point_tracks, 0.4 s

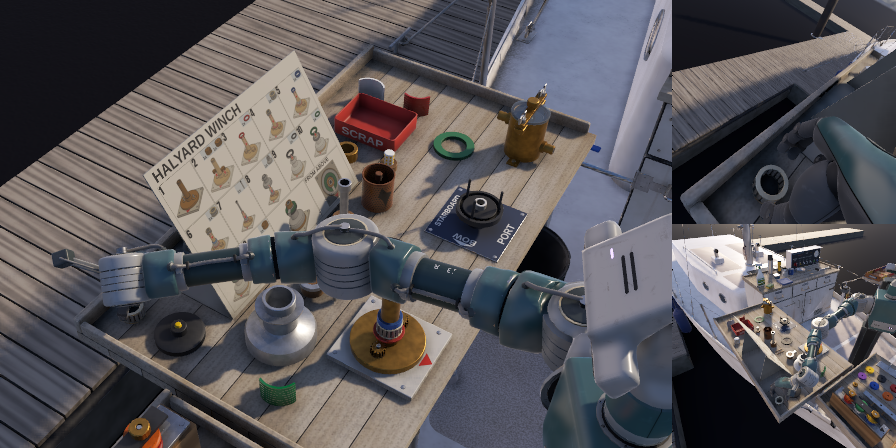R -348 125 1351, -26 63 73, 19 -70 68, 59, tips 15 10 124, 24 84 125, 6 84 125, -10 40 66, -22 39 60. Base. Camera 1094, 1 -71 -71
0: (136.7, 253.6, 1.264)
1: (122.2, 314.4, 1.324)
2: (139.3, 278.9, 1.378)
3: (0.015, 0.010, 0.124)
4: (0.024, 0.084, 0.125)
5: (0.006, 0.084, 0.125)
6: (-0.010, 0.040, 0.066)
7: (-0.022, 0.039, 0.060)
base: (0.000, 0.000, 0.000)

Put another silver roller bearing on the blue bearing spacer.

0: (136.7, 254.9, 1.265)
1: (122.4, 315.3, 1.326)
2: (139.2, 280.4, 1.379)
3: (0.015, 0.012, 0.124)
4: (0.024, 0.082, 0.125)
5: (0.006, 0.083, 0.125)
6: (-0.010, 0.040, 0.067)
7: (-0.021, 0.039, 0.060)
